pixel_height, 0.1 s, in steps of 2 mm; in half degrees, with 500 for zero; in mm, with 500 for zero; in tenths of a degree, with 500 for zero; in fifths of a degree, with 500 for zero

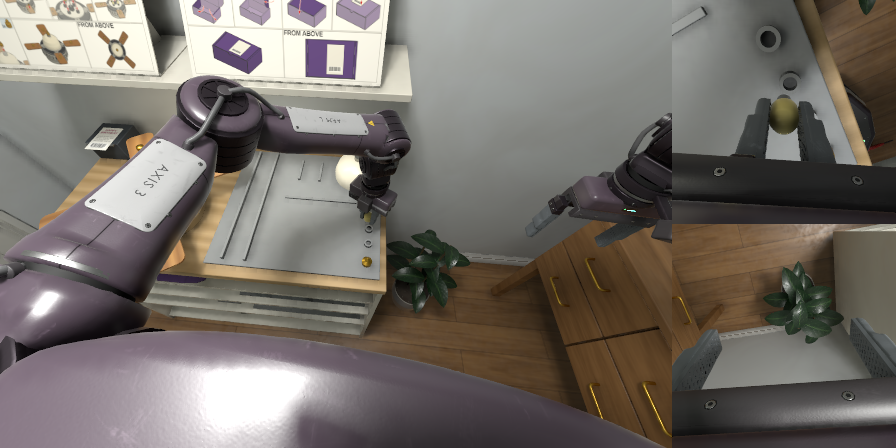R 418 404 238, 0 100 0, -98 0 18, 110. L 89 597 408, 0 100 0, 80 0 -60, 22. Base. Head 10 57. Camera 1496, 0 84 54, 100 0 0

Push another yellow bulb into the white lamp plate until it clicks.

R567233546500500500500 L357211461499489501478 B500500500
